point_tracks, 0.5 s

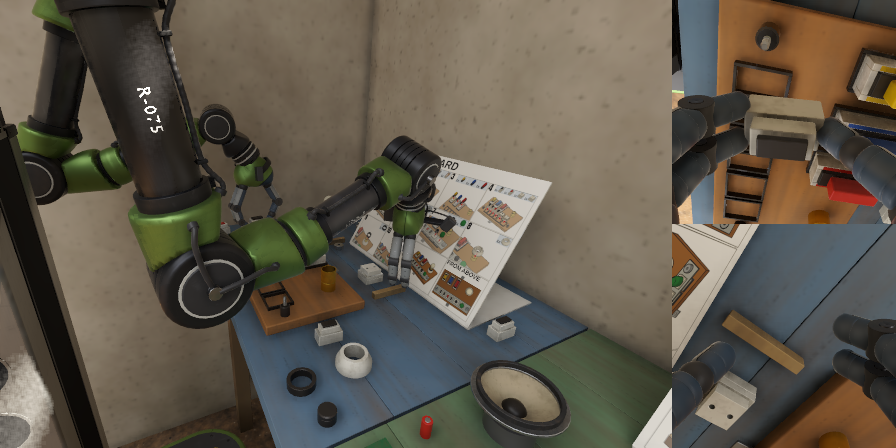R 133 92 691, -3 93 36, -33 33 -88, 57, tips 0 -38 145, 12 36 147, -12 36 147. L -186 -6 820, 2 96 26, 84 -15 52, 38, tips 0 27 144, 12 -28 146, -12 -28 146. Base. Camera 1226, 3 -93 -36
0: (408.0, 212.6, 0.648)
1: (404.4, 261.1, 0.725)
2: (398.2, 278.2, 0.657)
3: (0.000, -0.038, 0.145)
4: (0.012, 0.036, 0.147)
5: (-0.012, 0.036, 0.147)
10: (252.6, 169.9, 0.789)
11: (267.9, 218.9, 0.835)
12: (244.7, 222.5, 0.805)
13: (0.000, 0.027, 0.144)
14: (0.012, -0.028, 0.146)
15: (-0.012, -0.028, 0.146)
base: (0.000, 0.000, 0.000)

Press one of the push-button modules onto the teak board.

0: (408.1, 212.6, 0.648)
1: (404.5, 261.0, 0.726)
2: (398.2, 278.3, 0.657)
3: (0.000, -0.037, 0.145)
4: (0.012, 0.036, 0.146)
10: (246.9, 192.4, 0.789)
11: (259.4, 241.2, 0.829)
12: (241.5, 243.8, 0.810)
13: (0.000, -0.001, 0.133)
14: (0.012, -0.003, 0.138)
15: (-0.012, -0.003, 0.138)
